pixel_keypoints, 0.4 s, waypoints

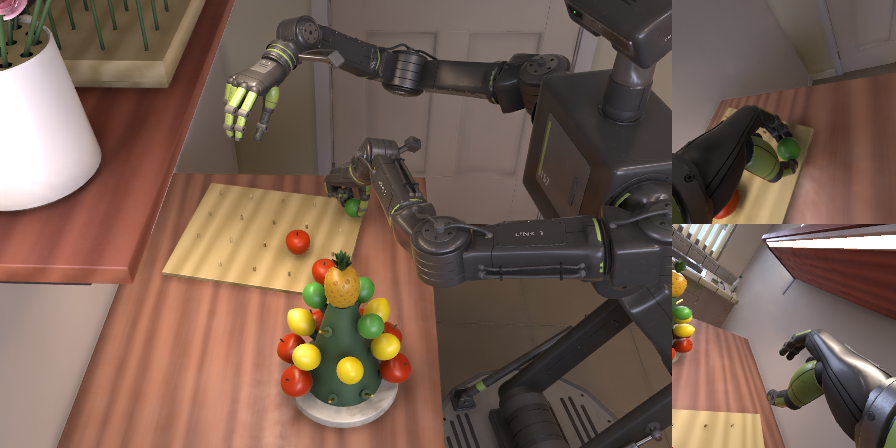R -158 -163 1277, -28 94 18, -43 4 -90, 58, tips 15 10 124, 23 83 126, 6 83 126, -10 41 66, -22 39 59. L 36 -41 1523, 2 75 66, 58 53 -62, 30, tips 15 -21 124, 24 -66 126, 6 -66 125, -10 -40 65, -21 -39 58. Base. Camera 1015, -2 -75 -66

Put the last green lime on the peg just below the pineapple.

R429265500424366502398361498t500500500i500500500m500501500r500500499l500500500 L511379471518456475508444470t502484497i499509498m500505499r500500496l501500496 B500500500
